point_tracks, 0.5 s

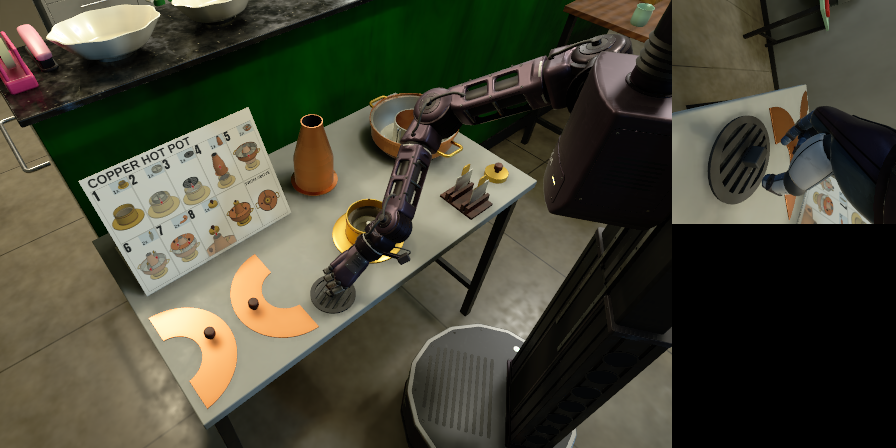R -5 133 1057, -47 34 81, -51 64 -57, 27, tips 12 12 105, 13 67 106, 5 37 62, -8 33 55, -18 33 50. Base. Camera 1694, 0 -66 -75
0: (360.3, 267.7, 0.959)
1: (338.3, 274.1, 1.070)
2: (327.6, 288.9, 1.043)
3: (0.012, 0.012, 0.105)
4: (0.013, 0.067, 0.106)
5: (0.005, 0.037, 0.062)
6: (-0.008, 0.033, 0.055)
7: (-0.018, 0.033, 0.050)
base: (0.000, 0.000, 0.000)

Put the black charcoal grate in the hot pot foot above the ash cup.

0: (359.9, 276.1, 0.984)
1: (338.0, 282.3, 1.094)
2: (328.5, 295.5, 1.070)
3: (0.012, 0.014, 0.104)
4: (0.013, 0.064, 0.105)
5: (0.005, 0.037, 0.063)
6: (-0.008, 0.033, 0.054)
